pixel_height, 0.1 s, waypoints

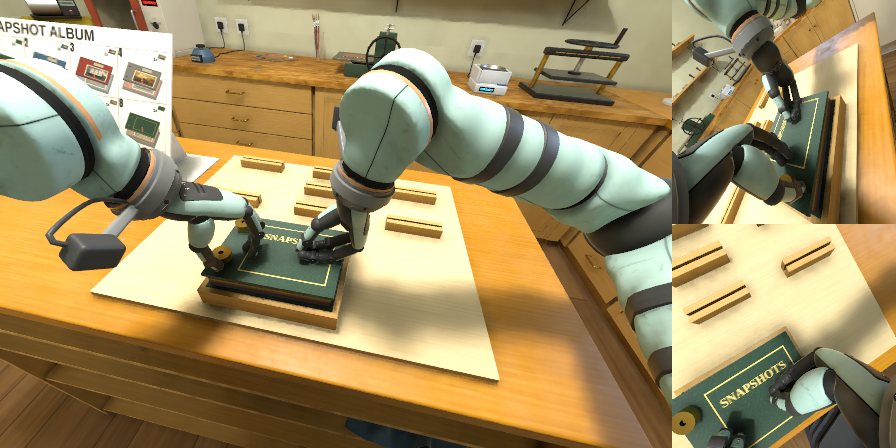R -26 257 238, -79 62 -1, 62 79 1, 0, tips 14 34 104, 20 41 105, 5 37 103. L -115 255 222, 0 100 0, -75 -1 -66, 29, tips 13 -18 105, 20 -60 105, 6 -60 105. Base. Head -10 23. Camera 335, 4 66 75, 100 -6 0

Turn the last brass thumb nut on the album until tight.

R305250076500500501500t500504499i499498499m501503501 L225243081500499499501t500500500i500499500m500499500 B500500500 E504500
